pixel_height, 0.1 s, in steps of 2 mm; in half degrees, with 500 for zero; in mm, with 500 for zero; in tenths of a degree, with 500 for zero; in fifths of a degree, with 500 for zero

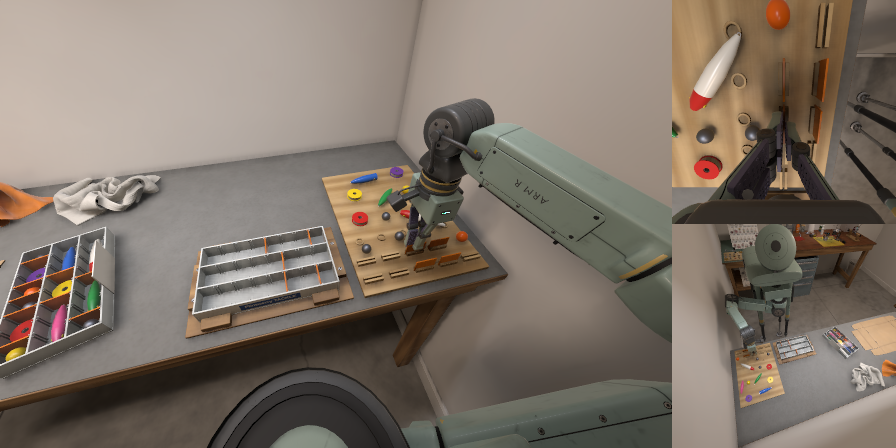R 172 410 346, 0 100 0, 25 0 -97, 2. Base. Head -14 46. Camera 1261, 0 72 69, 100 0 0

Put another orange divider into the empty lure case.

R418235433500500500498 B500500500 E500500
